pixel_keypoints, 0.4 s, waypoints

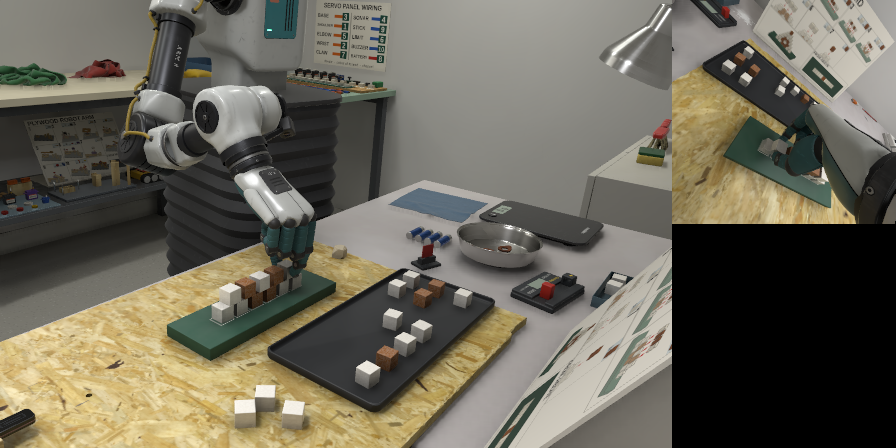R -68 57 787, -6 94 35, 79 26 -55, 7, tips 16 30 124, 16 60 126, 7 44 66, -10 42 59, -21 41 53. Base. Camera 399, 6 -94 -35

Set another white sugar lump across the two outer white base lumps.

R453435500441552503460563497t500493500i500506500m500500502r500500502l500500502 B500500500
